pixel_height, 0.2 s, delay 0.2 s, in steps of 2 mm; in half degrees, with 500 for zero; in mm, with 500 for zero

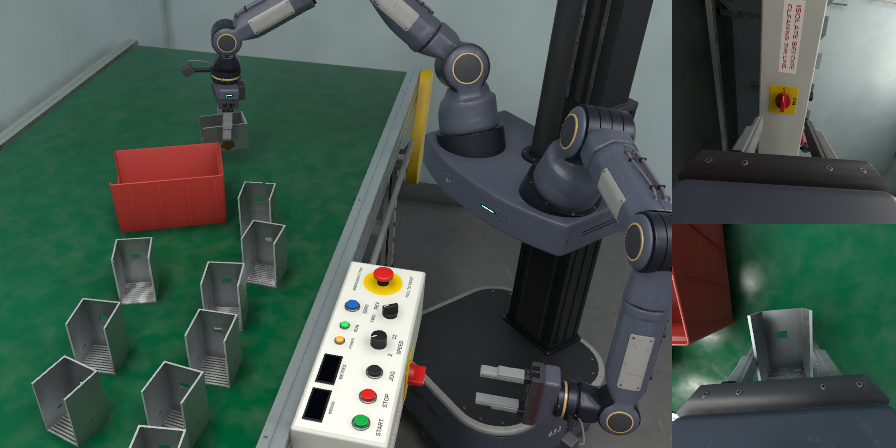R -265 802 1578, -10 99 -3, -28 0 96, 68. L 269 957 891, -97 0 23, 0 -100 -2, 60. Camera 1659, 0 57 82, 100 -1 0

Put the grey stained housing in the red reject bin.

R212102470500504501490 L484385351
